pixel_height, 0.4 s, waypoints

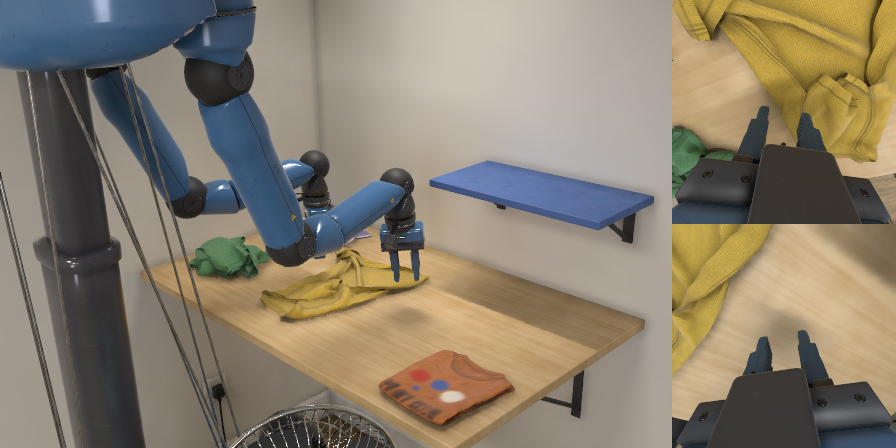R 135 719 1615, 10 99 9, 98 -9 -15, 34. L -73 727 1799, 0 100 2, 17 2 -99, 37. Base. Camera 815, -1 34 94, 100 4 0

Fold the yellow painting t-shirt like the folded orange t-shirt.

R406273096 L322257081498446499500 B500500500
